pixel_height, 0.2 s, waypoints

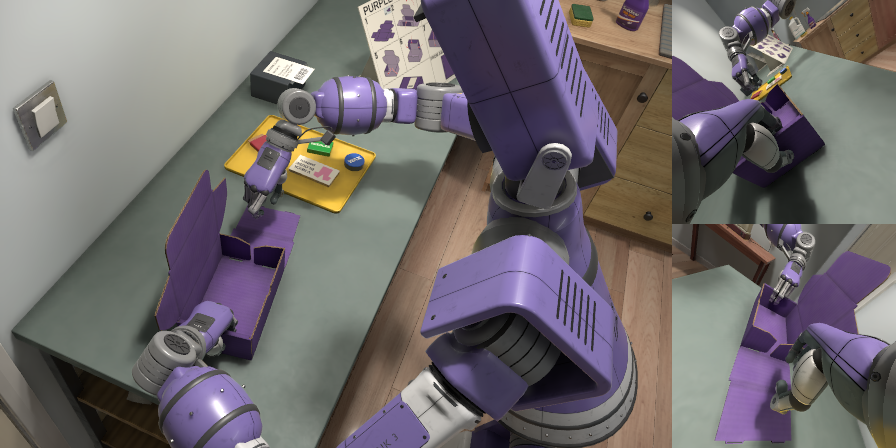R -73 915 835, -7 99 -8, -50 -10 -86, 19, tips 17 23 106, 17 70 107, 6 43 74, -10 40 66. L -130 949 545, 4 98 22, -30 22 -93, 5, tips 17 -39 123, 24 -59 125, 6 -59 124, -10 -44 55. Base. Camera 994, 6 75 66, 100 -8 0

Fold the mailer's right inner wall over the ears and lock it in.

R269206033495484500499t500500500i500500500m500500499r500500500 L223346029498500497495t499494498i499505498m500502499r500500500 B501500500
